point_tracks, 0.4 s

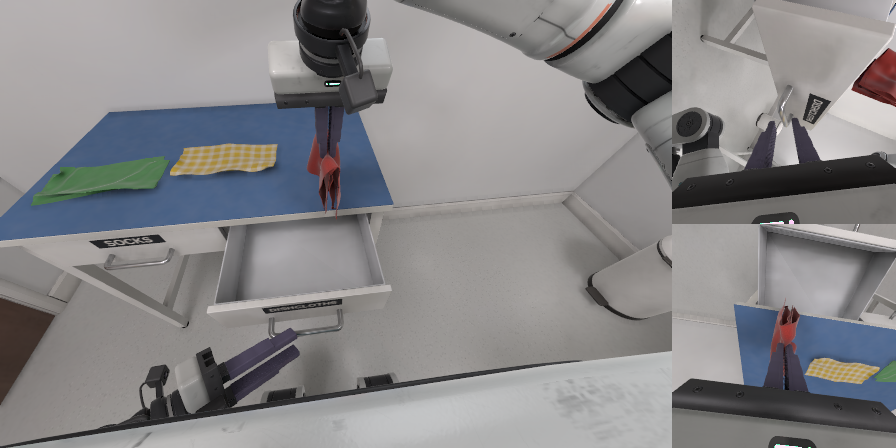R -15 -131 397, -6 28 96, -99 10 -9, 4. L -86 226 428, 77 -25 59, -6 -95 -32, 30. Base. Head -7 52. Camera 1149, 0 -62 -78
0: (328.5, 89.4, 0.282)
1: (333.2, 147.1, 0.398)
2: (319.6, 148.1, 0.396)
10: (220.9, 387.1, 0.357)
11: (287.3, 333.2, 0.420)
12: (290.6, 354.0, 0.436)
base: (0.000, 0.000, 0.000)
head: (-0.121, 0.900)

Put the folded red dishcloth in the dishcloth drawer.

0: (342.1, 99.7, 0.266)
1: (343.7, 156.9, 0.381)
2: (329.4, 157.9, 0.380)
10: (184.0, 399.0, 0.339)
11: (259.4, 341.5, 0.402)
12: (264.0, 363.3, 0.417)
head: (-0.119, 0.901)
